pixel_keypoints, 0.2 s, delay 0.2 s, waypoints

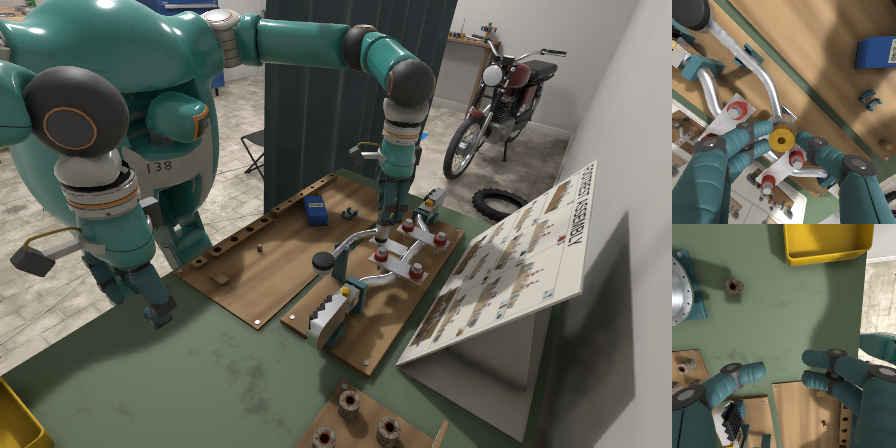R -234 99 437, -9 81 58, -80 -41 45, 34, tips 0 -26 130, 12 25 131, -12 25 130. L 94 -23 697, -9 82 57, -12 -58 81, 25, tips 0 21 145, 12 -20 145, -12 -21 146. Base. Camera 1346, 9 -81 -57

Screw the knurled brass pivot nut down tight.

R278501499t500500499i500500500m500500500 L559395498538477482557486514t500499500i500499500m500501500 B500500500
